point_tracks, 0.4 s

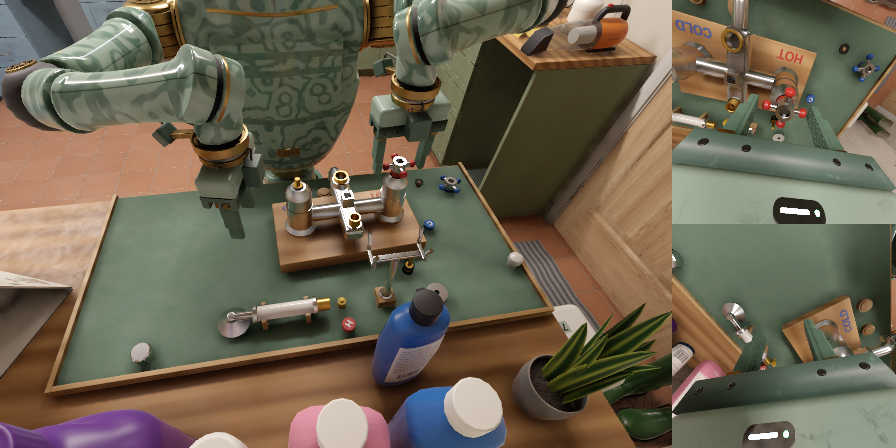R -147 -13 534, -2 65 76, 7 -76 65, 54. L 110 -106 595, -2 65 76, 97 -16 17, 68. Base. Camera 1440, 3 -65 -76
0: (223.9, 153.2, 0.443)
1: (235.1, 233.2, 0.510)
2: (247.0, 198.1, 0.558)
10: (411.2, 98.9, 0.503)
11: (421.3, 159.0, 0.602)
12: (373.8, 165.8, 0.587)
base: (0.000, 0.000, 0.000)

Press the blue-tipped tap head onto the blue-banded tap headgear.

0: (214.5, 156.7, 0.439)
1: (227.1, 236.9, 0.506)
2: (239.7, 201.2, 0.554)
10: (413.2, 91.0, 0.495)
11: (423.2, 153.3, 0.593)
12: (375.0, 160.0, 0.579)
